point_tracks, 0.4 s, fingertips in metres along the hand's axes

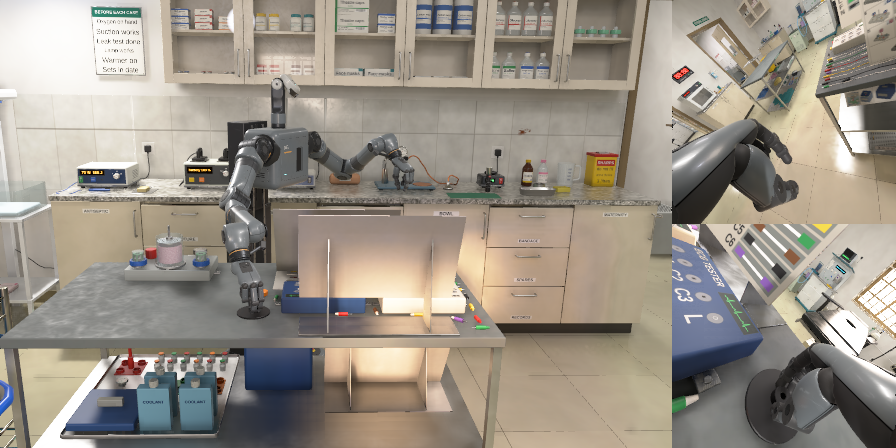R -244 242 1656, -1 97 24, 47 22 -86, 19, tips 17 30 123, 25 64 125, 6 65 124, -13 40 60. L 297 -164 2511, -1 97 24, -72 -17 67, 12, tips 17 -27 123, 25 -66 125, 6 -44 75, -13 -40 67. Base. Camera 656, 2 -97 -24
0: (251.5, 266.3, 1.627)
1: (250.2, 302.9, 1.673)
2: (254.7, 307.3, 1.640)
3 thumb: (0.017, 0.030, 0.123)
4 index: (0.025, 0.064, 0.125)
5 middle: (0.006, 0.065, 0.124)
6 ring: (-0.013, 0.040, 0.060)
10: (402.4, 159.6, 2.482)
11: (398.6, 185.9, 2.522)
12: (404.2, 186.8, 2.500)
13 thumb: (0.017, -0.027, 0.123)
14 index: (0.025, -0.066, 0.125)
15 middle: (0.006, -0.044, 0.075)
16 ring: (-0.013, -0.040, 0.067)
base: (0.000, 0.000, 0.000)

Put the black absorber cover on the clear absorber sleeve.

0: (247.4, 257.9, 1.635)
1: (247.1, 295.2, 1.674)
2: (249.8, 297.9, 1.653)
3 thumb: (0.019, 0.048, 0.117)
4 index: (0.024, 0.054, 0.122)
5 middle: (0.006, 0.057, 0.121)
6 ring: (-0.013, 0.041, 0.057)
10: (402.4, 159.6, 2.482)
11: (398.6, 185.9, 2.521)
12: (404.3, 186.8, 2.499)
15 middle: (0.006, -0.044, 0.074)
16 ring: (-0.013, -0.040, 0.066)
